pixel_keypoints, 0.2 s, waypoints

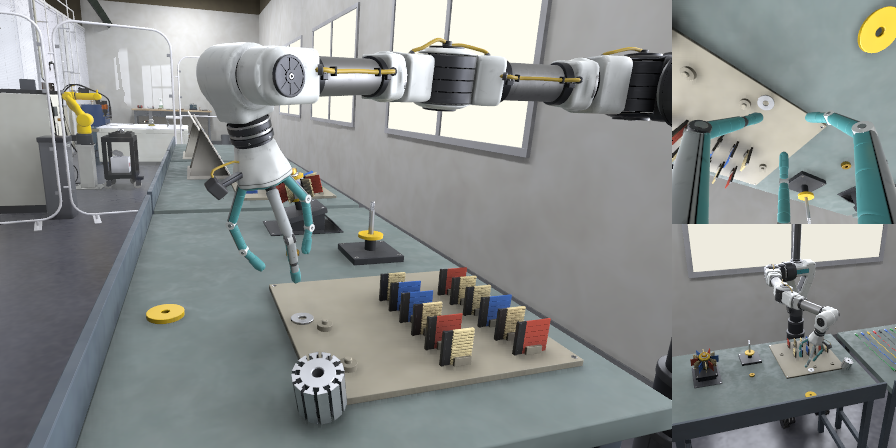R -78 61 721, 17 86 49, -39 -40 83, 74, tips 0 -43 199, 38 22 200, -38 22 200. Base. Camera 1179, 4 -97 -25

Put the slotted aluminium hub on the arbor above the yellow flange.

R432455499460576502442537497t500500500i500500500m500500500 B500500529
